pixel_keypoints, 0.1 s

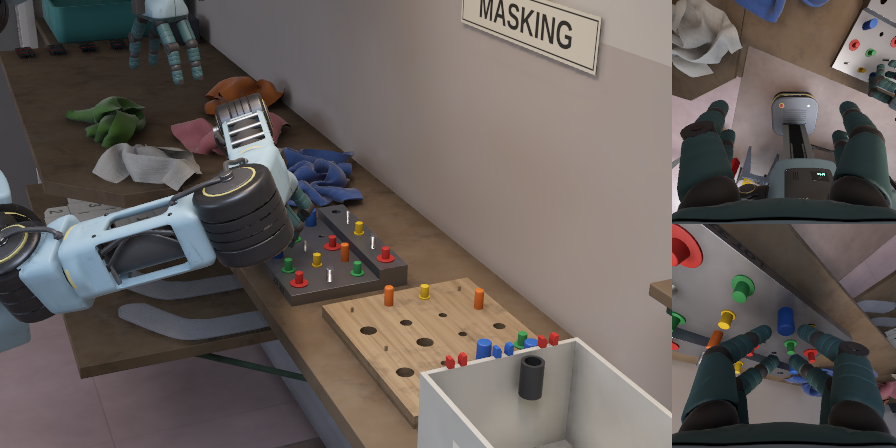R -82 7 1504, 21 67 71, -88 -19 44, 26, tips 19 -20 130, 19 22 131, -19 13 129, -19 -14 129. L -278 -256 1584, 0 92 40, 67 30 -68, 112, tips 19 66 131, 19 -66 131, -19 -66 131, -19 66 131. Base. Camera 667, 0 -92 -40

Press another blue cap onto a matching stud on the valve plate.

R437415491470504491442494492t500499500i500500500m500508502r500492502 L324155500352276500308254500 B500500500
